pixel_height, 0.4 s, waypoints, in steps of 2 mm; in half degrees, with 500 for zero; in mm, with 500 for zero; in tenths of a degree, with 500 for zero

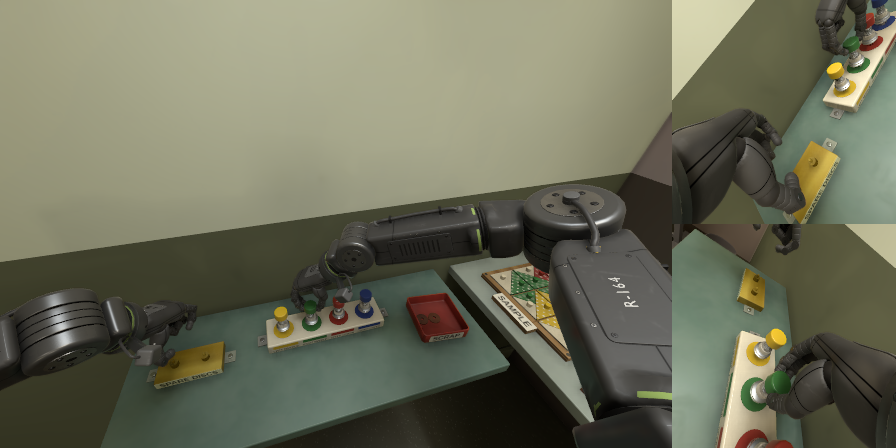R -55 477 380, 2 100 0, -97 2 24, 21, tips 13 22 104, 20 56 105, 6 55 105, -8 34 49, -18 34 44. L -272 437 270, 0 100 0, -14 0 -99, 24, tips 13 -14 91, 14 -65 92, 5 -37 62, -8 -34 55, -18 -32 50. Base. Camera 1323, 0 56 83, 100 0 0

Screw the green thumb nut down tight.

R309305423500601502486t501514496i499493498m500493498r500501499l500500499 L180341443500499501501t500500500i500500500m500500500r500500500l500500499 B500500500
